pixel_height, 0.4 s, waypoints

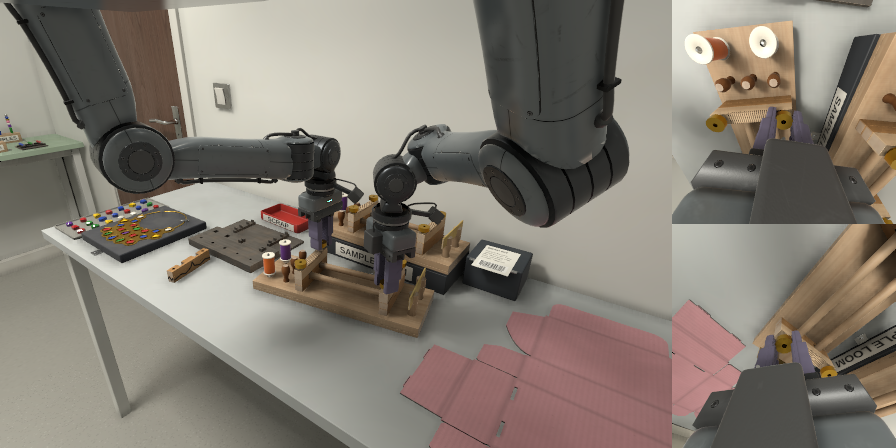R 99 409 621, 0 100 0, -43 0 90, 23. L -32 409 789, 0 100 0, 66 0 75, 23. Base. Camera 503, 0 42 91, 100 -1 0

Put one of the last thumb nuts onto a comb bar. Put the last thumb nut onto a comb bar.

R386281093500604500477 L320241094500603500477 B500499500
